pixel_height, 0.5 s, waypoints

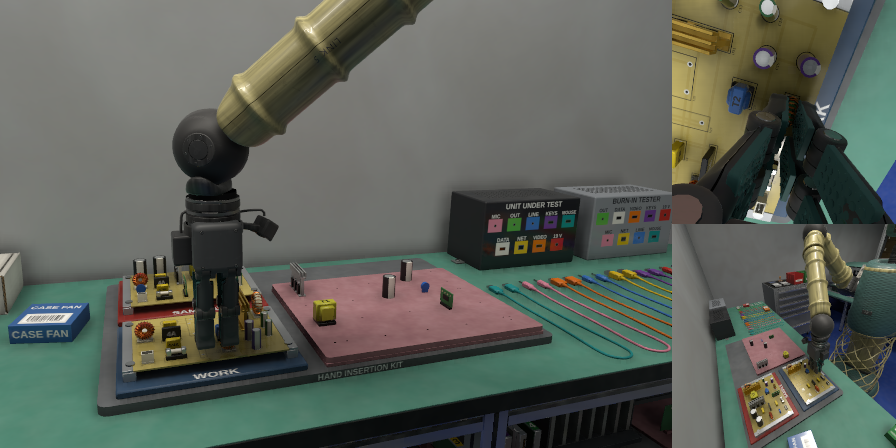R -142 294 641, 0 100 0, 35 0 -94, 7. Camera 359, 1 23 97, 100 -3 0

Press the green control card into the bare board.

R216330065499500501515
